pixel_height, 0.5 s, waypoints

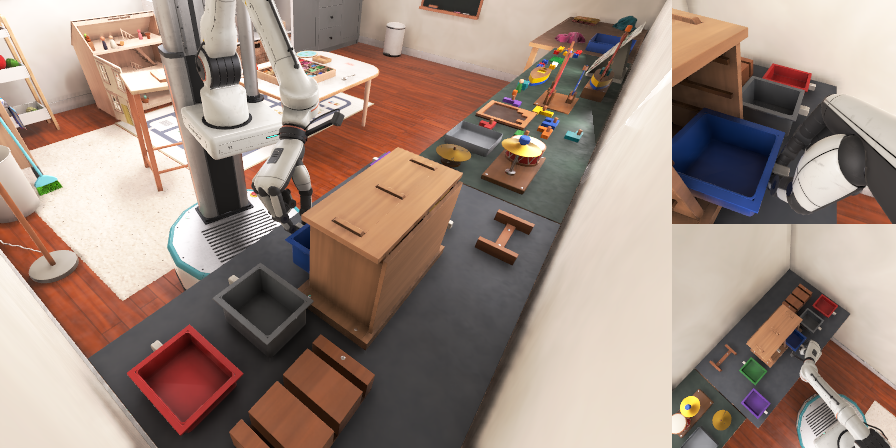R -52 538 602, 32 91 -27, -64 0 -77, 2, tips 22 50 176, 23 82 178, 10 64 89, -15 61 79, -31 59 72. Base. Camera 632, 4 66 75, 100 -6 0

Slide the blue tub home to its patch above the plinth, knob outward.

R320238095498500499498t502505499i501495499m500499500r500499500l501499502 B500500500
